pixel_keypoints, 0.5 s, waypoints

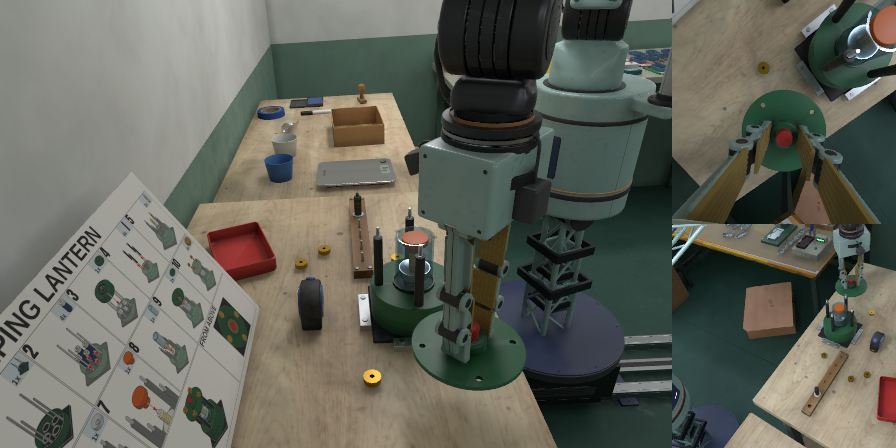R 160 125 577, 6 87 49, 70 -38 60, 41. Base. Camera 525, -6 -87 -49

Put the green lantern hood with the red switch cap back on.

R626373489607530495630504486
